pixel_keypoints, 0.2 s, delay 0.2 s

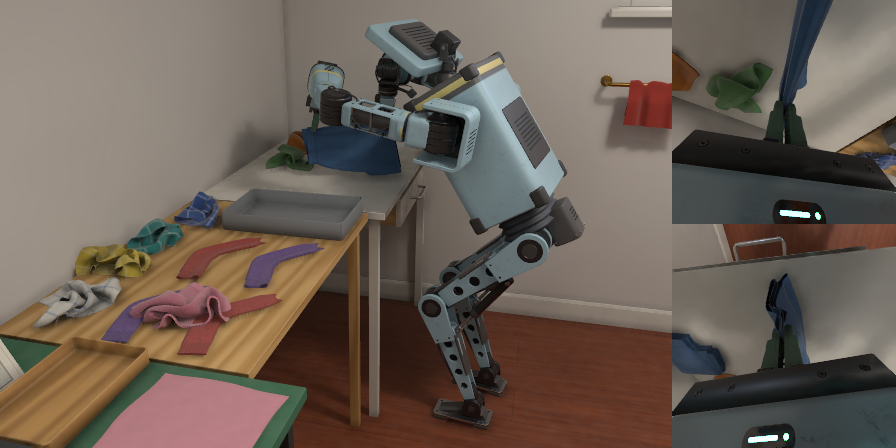R 179 -341 2343, -1 87 49, -16 48 -86, 4. L -78 -344 2382, -21 84 49, -16 47 -87, 5. Base. Camera 1489, -2 -93 -36

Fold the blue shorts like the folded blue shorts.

R549320488548366490547369494 L480324490475369497475367493 B500500500
